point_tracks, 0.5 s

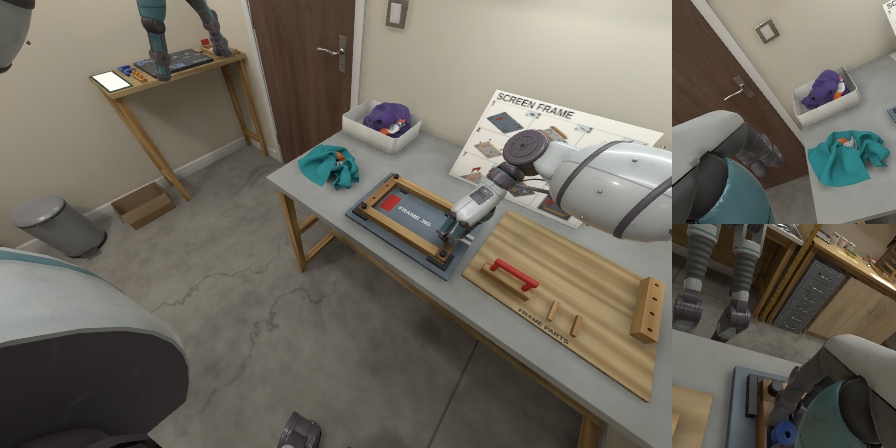R 337 34 659, 1 62 78, -91 33 -25, 17, tips 21 40 152, 34 77 154, 9 78 154. L -270 -317 449, 0 62 79, -46 70 -55, 119, tips 21 13 152, 30 -130 154, 6 -130 154. Base. Camera 601, 0 -62 -78
0: (475.0, 206.1, 0.565)
1: (460.5, 232.9, 0.663)
2: (450.2, 237.4, 0.654)
3: (0.021, 0.040, 0.152)
4: (0.034, 0.077, 0.154)
5: (0.009, 0.078, 0.154)
10: (155.6, -36.8, 0.355)
11: (162.0, 69.1, 0.411)
12: (220.0, 46.2, 0.487)
13: (0.021, 0.013, 0.152)
14: (0.030, -0.130, 0.154)
15: (0.006, -0.130, 0.154)
base: (0.000, 0.000, 0.000)

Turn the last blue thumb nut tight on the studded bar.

0: (475.3, 206.5, 0.561)
1: (459.1, 236.9, 0.653)
2: (451.2, 233.7, 0.659)
3: (0.023, 0.051, 0.149)
4: (0.032, 0.071, 0.153)
5: (0.008, 0.072, 0.151)
10: (155.3, -36.9, 0.354)
11: (161.5, 69.0, 0.411)
12: (219.7, 46.3, 0.487)
